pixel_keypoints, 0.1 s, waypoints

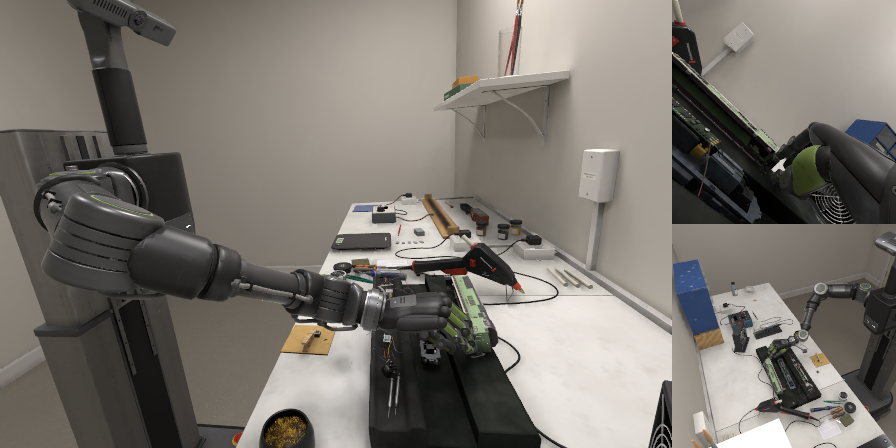R 191 184 500, 67 74 7, 72 -62 -32, 15, tips 16 35 113, 25 69 114, 7 64 114, -11 65 112, -28 67 99. Camera 391, -8 -96 -25

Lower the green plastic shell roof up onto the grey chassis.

R558597510599685509614671513t500500501i499490498m500500500r500500500l500500500
